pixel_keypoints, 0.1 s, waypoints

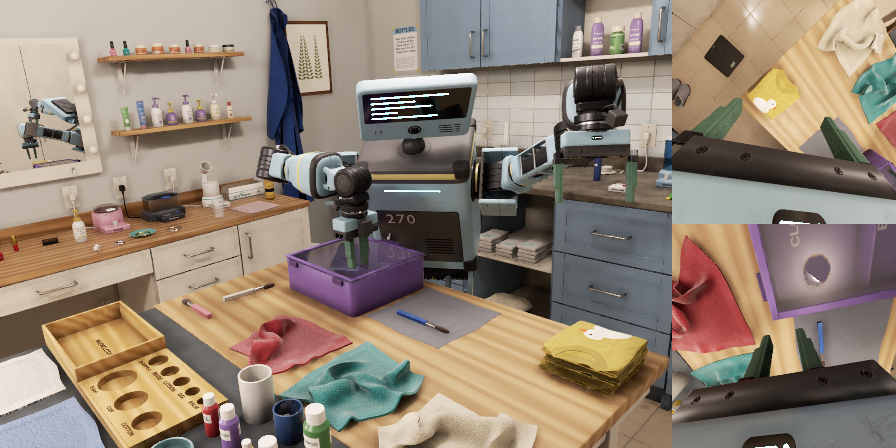R 56 94 1335, 7 96 28, 76 -23 61, 33. L 483 -52 988, 1 100 3, -97 0 26, 110. Base. Camera 619, -7 -96 -27

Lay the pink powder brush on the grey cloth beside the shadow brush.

R490486516485556516501549516 L755362500 B499500500
